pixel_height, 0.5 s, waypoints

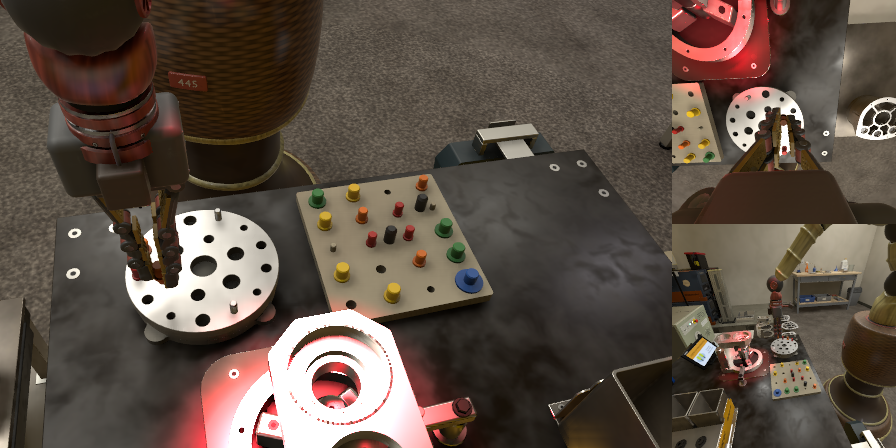R -137 451 324, 1 100 0, -97 1 -25, 9. Base. Camera 547, 6 76 65, 100 -8 0

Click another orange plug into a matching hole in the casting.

R137266090500500501492 B500500500
